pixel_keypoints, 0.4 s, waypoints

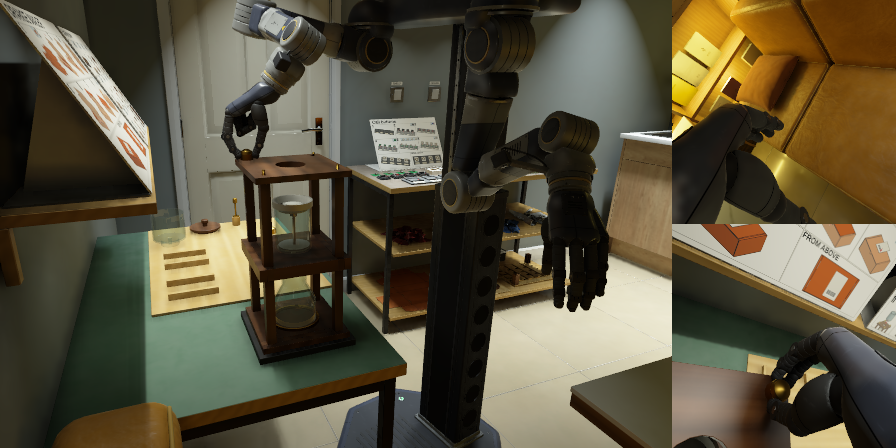R -177 -144 946, -1 95 30, -100 -1 2, 17, tips 15 31 124, 24 63 125, 6 63 126, -10 43 56, -22 42 51. L 331 89 718, 0 95 31, 21 -31 93, 96, tips 15 12 123, 21 -106 124, 4 -106 125, -13 -107 122, -28 -104 102. Base. Camera 547, 0 -95 -32

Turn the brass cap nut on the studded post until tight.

R407299500414392494408391510t503522492i498490497m500487495r500500500l500500500 L728473500708564500725612501 B500501500
